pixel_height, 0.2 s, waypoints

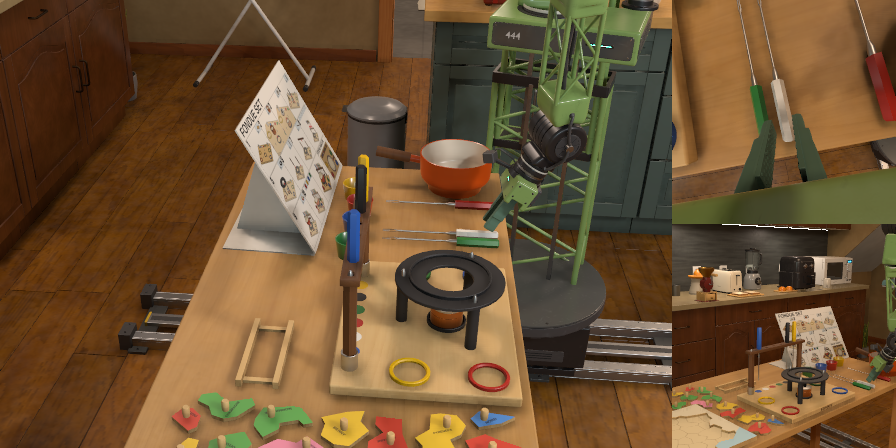R 314 855 1528, -48 87 5, 10 0 99, 22. Base. Camera 885, 0 49 87, 100 0 0

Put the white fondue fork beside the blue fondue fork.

R483229022 B500500500
